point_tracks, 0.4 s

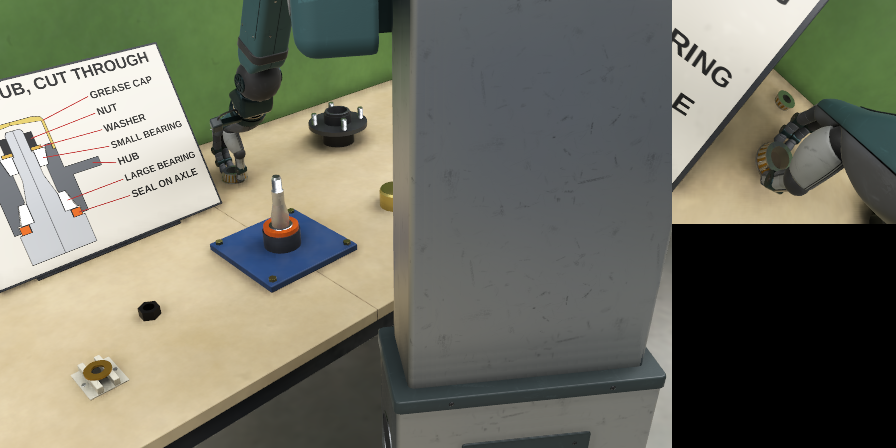R -198 -104 1356, 4 86 50, -58 -39 72, 38, tips 15 19 124, 24 71 125, 6 72 125. Base. Camera 599, -5 -86 -50
0: (224.4, 110.1, 1.296)
1: (239.2, 174.1, 1.335)
2: (225.1, 164.1, 1.376)
3: (0.015, 0.019, 0.124)
4: (0.024, 0.071, 0.125)
5: (0.006, 0.072, 0.125)
base: (0.000, 0.000, 0.000)

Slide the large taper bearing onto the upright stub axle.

0: (226.2, 98.4, 1.258)
1: (239.5, 163.1, 1.303)
2: (228.6, 155.8, 1.334)
3: (0.017, 0.039, 0.120)
4: (0.023, 0.063, 0.124)
5: (0.006, 0.062, 0.122)
